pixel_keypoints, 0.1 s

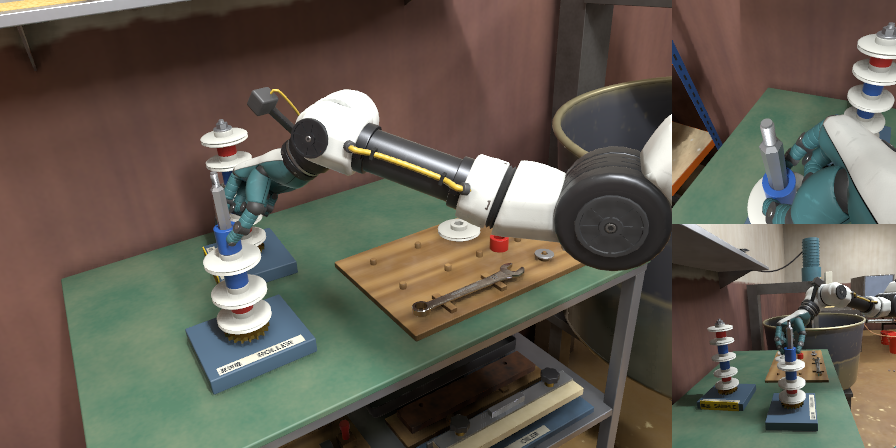R -147 9 764, -47 88 6, -54 -34 77, 15, tips 16 26 124, 16 68 125, 7 45 63, -10 43 56, -22 41 51. Base. Camera 544, -10 -88 -46

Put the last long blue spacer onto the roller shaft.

R432393500398517498387502502t499498500i500502500m500500500r500500500l500500500 B500500500
